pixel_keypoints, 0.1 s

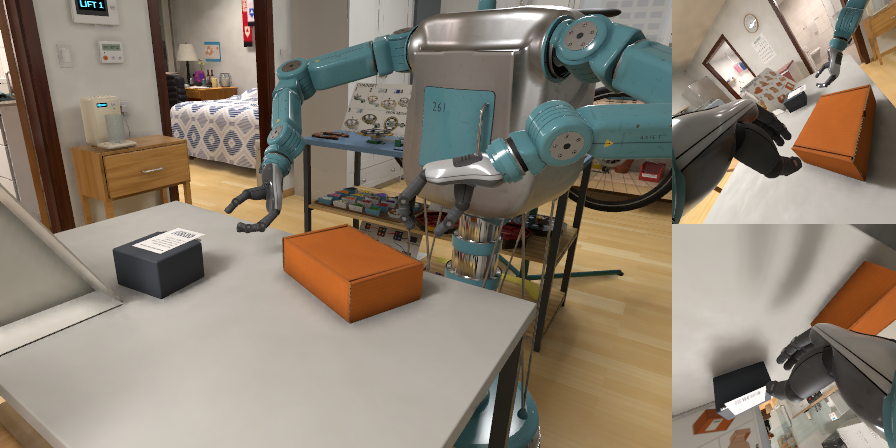R -209 -13 994, -78 46 -44, 58 79 -20, 31, tips 15 24 125, 21 69 125, 4 69 125. L 139 -1 727, -29 82 49, 94 33 0, 31, tips 15 -24 125, 21 -69 125, 4 -70 125. Base. Camera 415, 1 -94 -34

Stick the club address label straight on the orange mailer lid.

R433460517384474491393503504t500500500i500500500m500500500 L620394500605506500572488500t500500500i500500500m500500500 B500500500
